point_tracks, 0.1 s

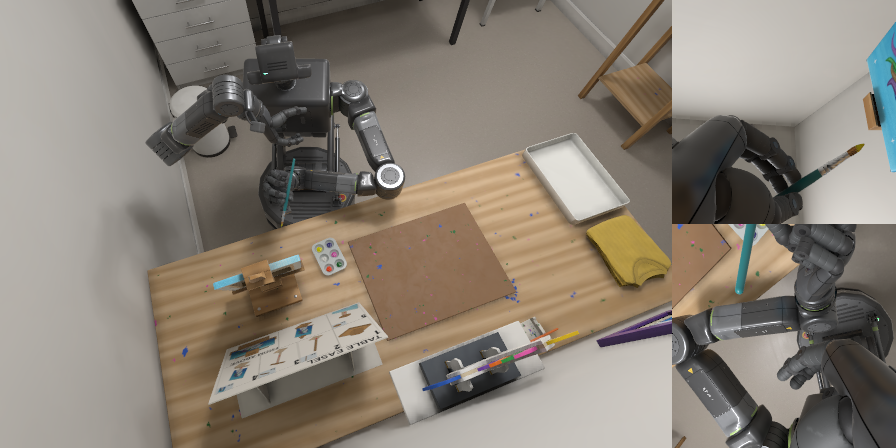R -99 -270 1001, 82 -29 49, -22 64 74, 72, tips 15 3 124, 24 90 126, 6 90 125, -10 41 66, -21 40 59. L -134 -70 983, 47 35 -81, 86 4 52, 4, tips 15 -37 125, 24 -57 125, 6 -56 125, -10 -43 56, -22 -42 51. Base. Camera 1145, -1 -43 -90
0: (257.9, 131.4, 0.943)
1: (301.1, 109.3, 0.967)
2: (296.3, 137.7, 1.036)
3: (0.015, 0.003, 0.124)
4: (0.024, 0.090, 0.126)
5: (0.006, 0.090, 0.125)
6: (-0.010, 0.041, 0.066)
7: (-0.021, 0.040, 0.059)
10: (270.2, 184.8, 1.080)
11: (289.1, 197.1, 0.989)
12: (280.7, 196.5, 0.977)
13: (0.015, -0.037, 0.125)
14: (0.024, -0.057, 0.125)
15: (0.006, -0.056, 0.125)
16: (-0.010, -0.043, 0.056)
17: (-0.022, -0.042, 0.051)
base: (0.000, 0.000, 0.000)

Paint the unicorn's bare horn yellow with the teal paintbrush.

0: (258.6, 131.5, 0.942)
1: (301.8, 109.5, 0.967)
2: (296.8, 137.9, 1.036)
3: (0.015, 0.002, 0.124)
5: (0.006, 0.091, 0.125)
10: (270.6, 184.9, 1.080)
11: (288.9, 197.3, 0.988)
12: (282.0, 196.7, 0.978)
13: (0.017, -0.047, 0.121)
14: (0.022, -0.052, 0.123)
15: (0.006, -0.052, 0.124)
16: (-0.010, -0.042, 0.056)
base: (-0.016, -0.026, -0.002)
